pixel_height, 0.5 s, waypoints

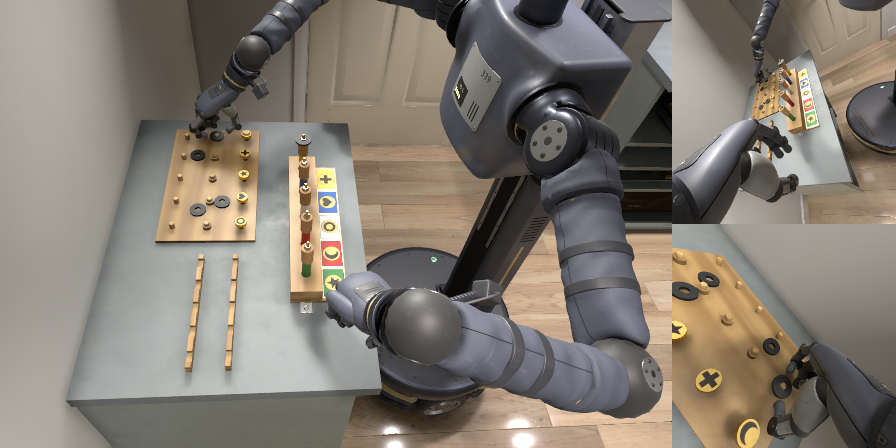R -220 819 925, 0 100 0, -91 0 -41, 27, tips 16 18 107, 16 76 108, 6 44 74, -10 40 66, -21 39 59. L 90 625 331, 0 100 0, 41 0 -91, 31, tips 15 -24 124, 24 -70 125, 6 -70 125, -10 -40 66, -21 -39 60. Base. Camera 829, 6 77 63, 100 -8 0

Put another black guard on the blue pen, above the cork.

R216136007500500500493t500505500i500495500m500500500r500500499l500500500 L364325204500500500499t501500500i500500500m500500500r500500499l501499499 B500500500
